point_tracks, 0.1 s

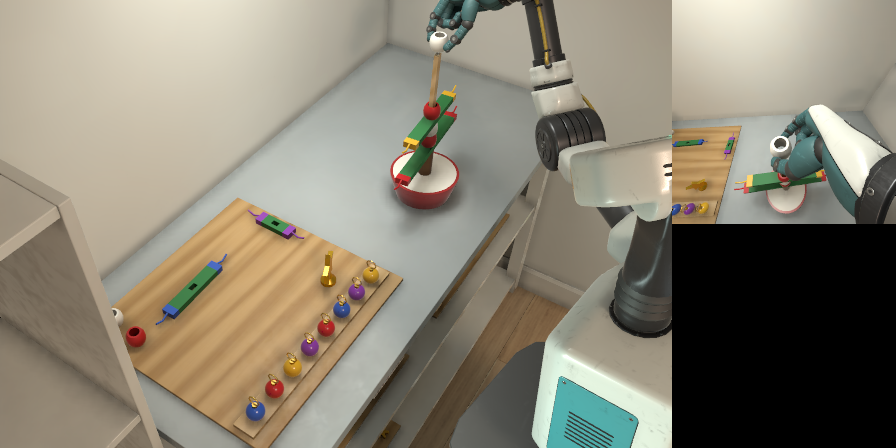R 201 -356 1332, -49 82 29, -59 -56 58, 18, tips 15 23 124, 15 69 125, 6 45 63, -10 43 56, -22 42 51. Base. Camera 1074, 0 -71 -70
0: (472.9, -18.7, 1.297)
1: (445.9, 42.8, 1.321)
2: (432.4, 34.8, 1.343)
3: (0.015, 0.023, 0.124)
4: (0.015, 0.069, 0.125)
5: (0.006, 0.045, 0.063)
6: (-0.010, 0.043, 0.056)
7: (-0.022, 0.042, 0.051)
base: (0.000, 0.000, 0.000)

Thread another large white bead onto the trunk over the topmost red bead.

0: (472.1, -14.1, 1.303)
1: (442.6, 45.3, 1.332)
2: (434.5, 40.5, 1.345)
3: (0.016, 0.041, 0.120)
4: (0.017, 0.052, 0.120)
6: (-0.010, 0.044, 0.056)
